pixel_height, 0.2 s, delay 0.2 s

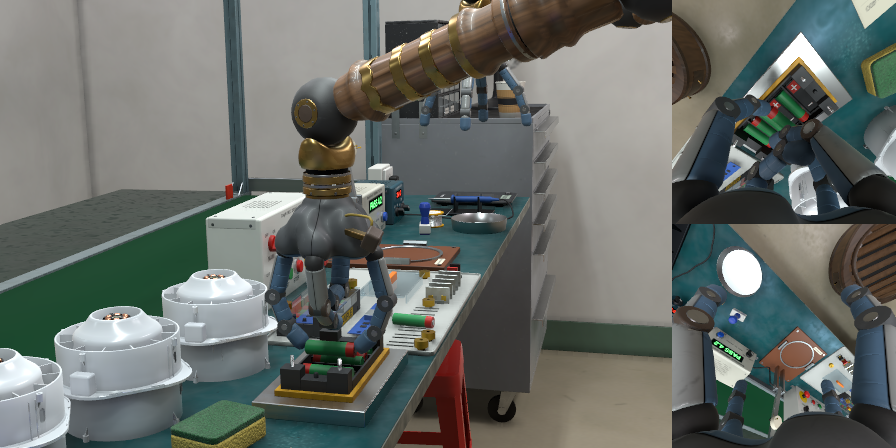R 295 151 1984, 0 100 0, -32 0 -95, 195, tips 0 -110 179, 109 0 179, 0 109 179, -109 0 179. L -15 353 1112, 0 100 0, -30 0 -96, 0, tips 0 -15 157, 39 0 180, 0 24 112, -40 0 180. Base. Camera 426, -1 18 98, 100 3 0

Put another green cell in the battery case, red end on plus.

R474118275500500500500t500500500m500500500 L331346059t500498498i485500495m500502502r515500495 B500500500
